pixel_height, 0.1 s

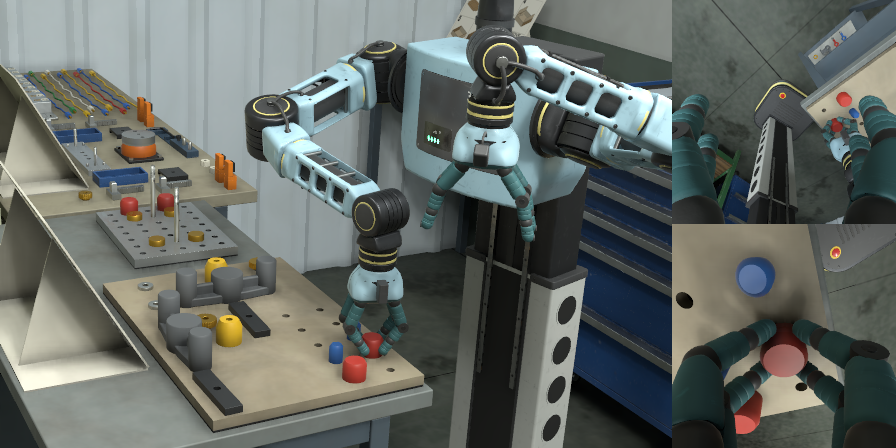R 95 791 1608, 0 100 0, 98 0 19, 12, tips 19 -13 129, 19 14 130, -19 15 130, -19 -15 130. L 213 497 1384, 0 100 0, -97 0 23, 112, tips 19 66 131, 19 -66 131, -19 -66 131, -19 66 131. Base. Camera 831, 2 35 94, 100 -5 0

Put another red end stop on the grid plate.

R371336050500499500488t499506498i500488495m500487495r500515494 L478220334 B500500500
